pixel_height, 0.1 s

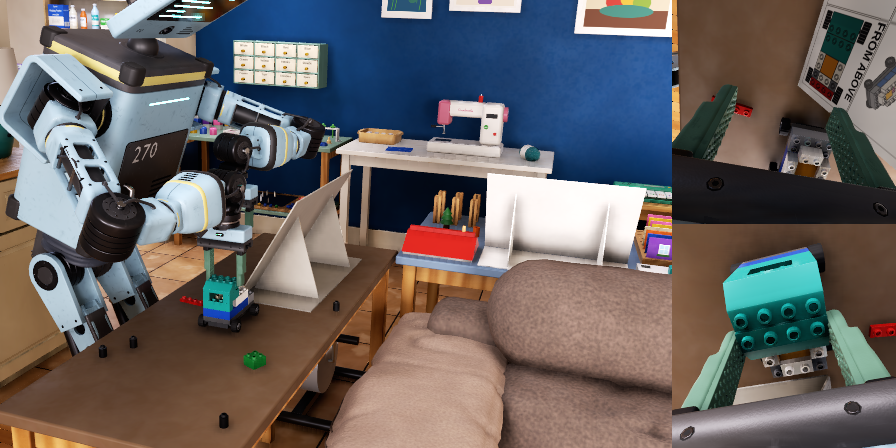R -225 545 1436, 0 100 0, -95 0 30, 62. L -234 497 1620, 0 100 0, 95 0 -30, 70. Base. Camera 655, 1 28 96, 100 -4 0

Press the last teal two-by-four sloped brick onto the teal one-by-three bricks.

R224280102500500500490 L232232158500500500500 B500500500
